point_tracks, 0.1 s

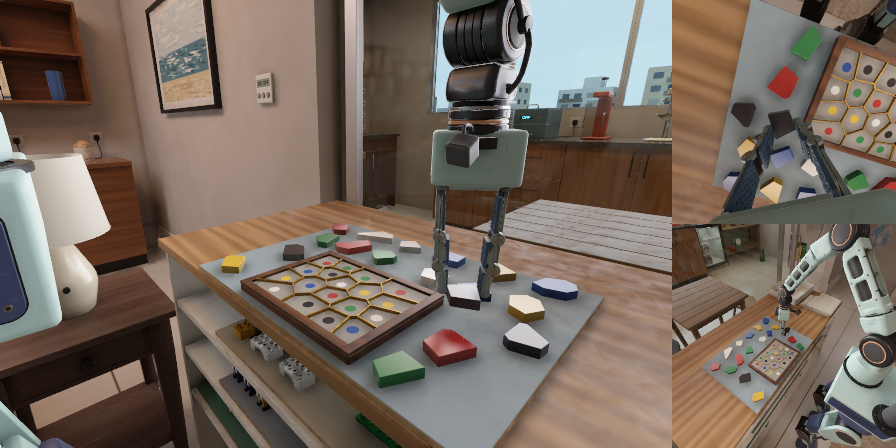R 164 67 445, 2 96 29, -97 -5 25, 37. Base. Camera 271, -2 -96 -29
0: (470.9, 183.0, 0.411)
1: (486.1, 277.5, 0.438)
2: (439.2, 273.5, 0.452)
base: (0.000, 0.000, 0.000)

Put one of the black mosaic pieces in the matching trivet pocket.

0: (451.3, 181.2, 0.408)
1: (463.5, 278.4, 0.430)
2: (426.1, 270.5, 0.455)
